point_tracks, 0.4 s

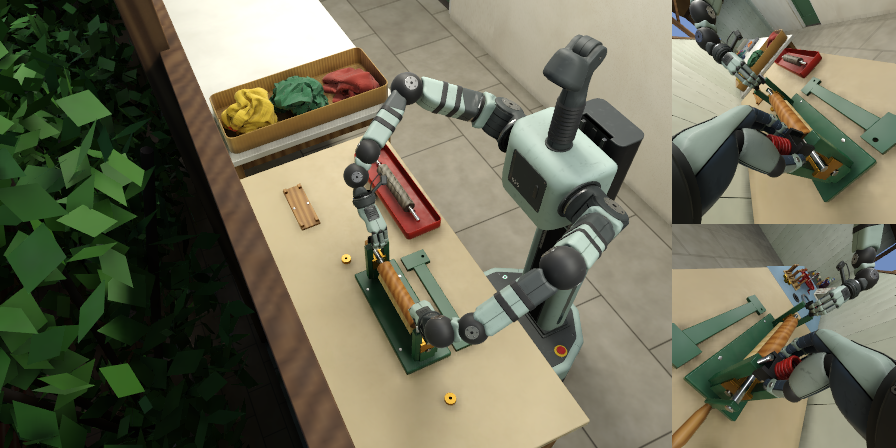R 122 43 1603, 9 67 73, 42 64 -64, 28, tips 12 18 104, 17 58 106, 4 58 105, -11 58 102. L 233 253 1422, 16 54 83, 36 75 -55, 28, tips 13 -18 104, 17 -58 106, 3 -58 105, -11 -58 102. Base. Camera 1487, -9 -62 -78
0: (376.2, 209.1, 1.515)
1: (373.7, 232.5, 1.618)
2: (381.4, 243.4, 1.587)
3: (0.012, 0.018, 0.104)
4: (0.017, 0.058, 0.106)
5: (0.004, 0.058, 0.105)
6: (-0.011, 0.058, 0.102)
10: (425.2, 302.3, 1.323)
11: (430.4, 329.9, 1.409)
12: (422.0, 314.1, 1.436)
13: (0.013, -0.018, 0.104)
14: (0.017, -0.058, 0.106)
15: (0.003, -0.058, 0.105)
16: (-0.011, -0.058, 0.102)
base: (0.000, 0.000, 0.000)

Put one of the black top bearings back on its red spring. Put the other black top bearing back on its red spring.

0: (372.0, 213.6, 1.508)
1: (373.9, 234.9, 1.613)
2: (379.2, 242.9, 1.593)
3: (0.014, 0.041, 0.098)
4: (0.017, 0.045, 0.102)
5: (0.004, 0.052, 0.104)
6: (-0.010, 0.054, 0.102)
10: (430.3, 297.8, 1.331)
11: (430.5, 327.0, 1.415)
12: (424.7, 316.4, 1.435)
13: (0.013, -0.041, 0.097)
14: (0.017, -0.044, 0.101)
15: (0.004, -0.053, 0.104)
16: (-0.010, -0.055, 0.101)
